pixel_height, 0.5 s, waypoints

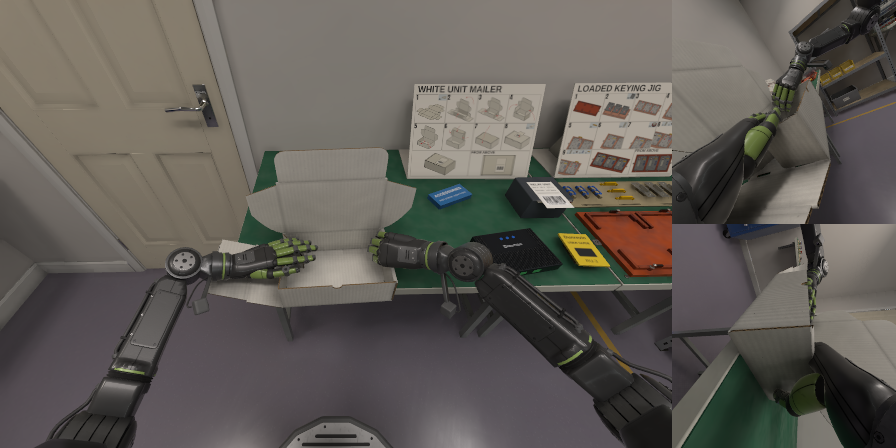R 119 551 416, -14 71 69, -99 -16 -4, 6, tips 15 36 124, 21 56 124, 4 58 124, -13 60 122, -28 63 110. L -122 572 351, 52 85 9, -79 51 -33, 26, tips 49 -106 74, 26 -140 101, 4 -153 101, -18 -145 97, -40 -123 85. Base. Head 0 47. Camera 585, 0 73 69, 100 0 0

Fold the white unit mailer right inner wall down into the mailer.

R381257015504500499494t501511497i500499500m500499500r501498500l500498499 L286281007495500502501t504501501i500497496m500499500r500500501l500509509 B500500500
